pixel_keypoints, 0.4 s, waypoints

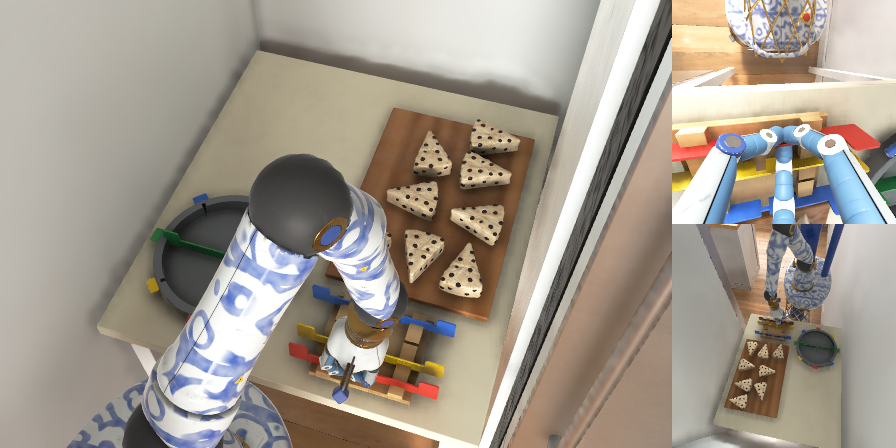R 16 229 1228, -17 52 84, -65 -70 30, 0, tips 0 -7 145, 5 2 145, -8 5 146. Base. Camera 1167, -3 -58 -82

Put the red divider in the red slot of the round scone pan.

R523651473518714472500682479t500521486i474486477m529483476 B500500500
